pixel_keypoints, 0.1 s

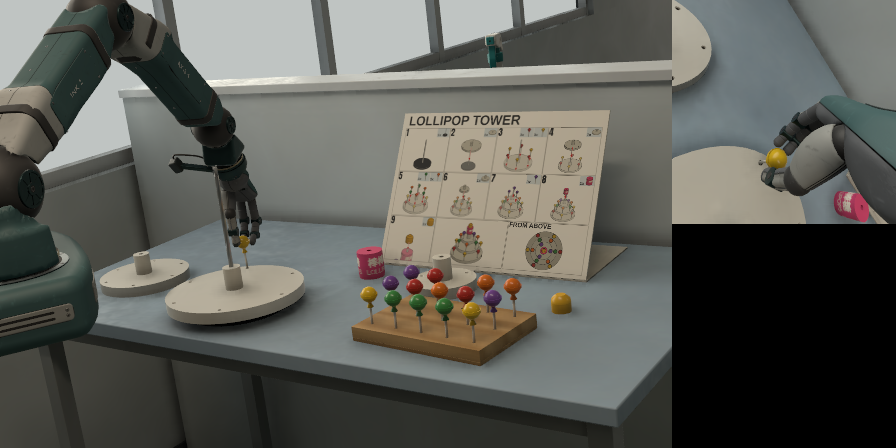R -177 27 1937, 7 100 4, 34 -6 94, 29, tips 16 23 124, 22 68 125, 4 68 125. Base. Camera 598, -13 -96 -26

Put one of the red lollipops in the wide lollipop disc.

R401425500399521499412519501t499499500i500503500m500504500 B500500500
